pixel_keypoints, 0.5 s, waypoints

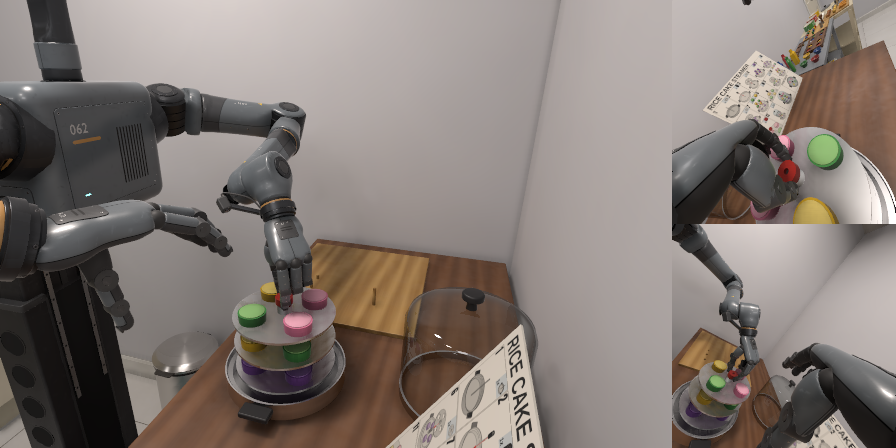R -186 59 440, 34 68 65, 61 -68 41, 96, tips 17 -13 122, 29 106 123, 6 107 125, -18 107 121. L -90 127 711, 2 93 36, -44 -32 84, 12, tips 17 -26 123, 25 -67 125, 6 -44 72, -13 -40 64. Base. Camera 544, 1 -94 -35

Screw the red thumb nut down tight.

R251460500 L444513498452601491447610504t502482494i498521492m500500494r500500494 B500500500
